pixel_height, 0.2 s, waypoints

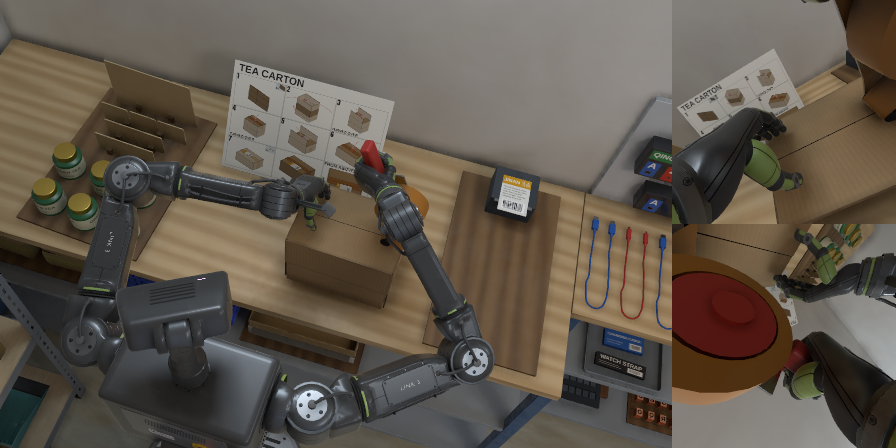R 188 1185 897, 33 5 94, -84 48 27, 0, tips 10 55 110, 20 35 77, 6 37 76, -8 26 75, -19 27 75. L 55 1361 863, 23 97 0, -31 8 -95, 71, tips 15 -4 124, 21 -90 126, 4 -91 125, -13 -91 122, -28 -93 108. Base. Camera 1582, 6 85 52, 100 -7 0

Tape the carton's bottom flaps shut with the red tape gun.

R385155394502500501500t503518490i499498495m500497493r500500495l502499494 L324218237519506499501t500501500i500501500m500501500r500500500l500501500 B500500500
